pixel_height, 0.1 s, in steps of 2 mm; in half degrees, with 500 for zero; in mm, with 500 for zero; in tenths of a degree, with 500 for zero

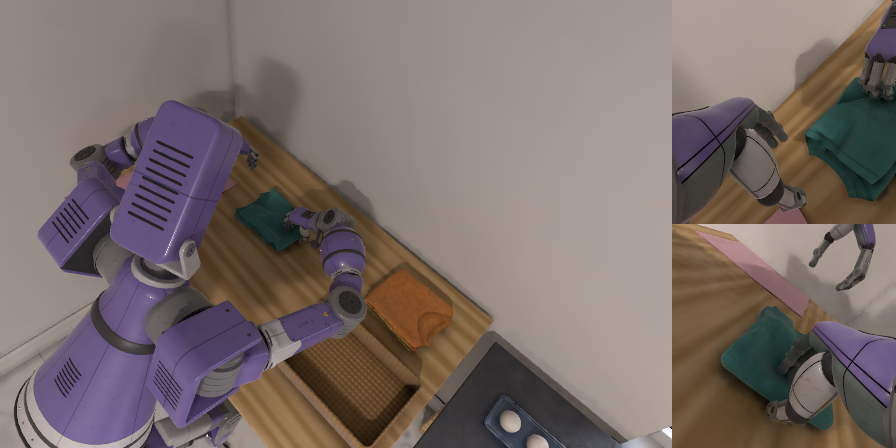R 12 1082 822, -13 98 13, -75 -19 64, 38, tips 15 21 124, 21 73 126, 4 73 125, -13 74 121. L -175 965 967, 0 100 0, -86 0 -51, 64, tips 15 -7 124, 21 -86 125, 4 -87 125, -13 -87 121. Base. Camera 1888, 10 77 63, 99 -13 0

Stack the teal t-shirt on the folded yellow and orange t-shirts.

R294233401500500500501t500500500i500500500r500500500 L239168462500500500501t500500500i500500500m500500500r500500500 B500500500
